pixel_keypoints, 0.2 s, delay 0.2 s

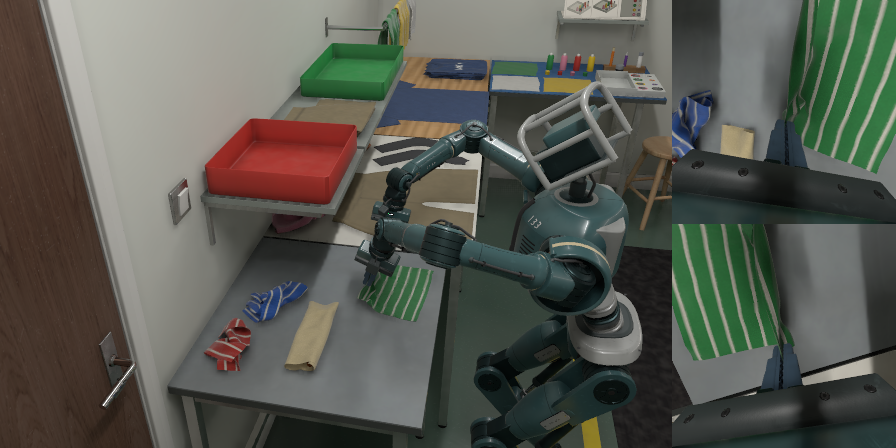R 148 59 1896, -18 90 39, -96 -25 14, 2. L 91 158 1736, -22 69 69, 90 42 -13, 2. Base. Camera 1095, -3 -86 -51

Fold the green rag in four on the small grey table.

R572478495560530494557529493 L555546492544587494539584493 B500500500
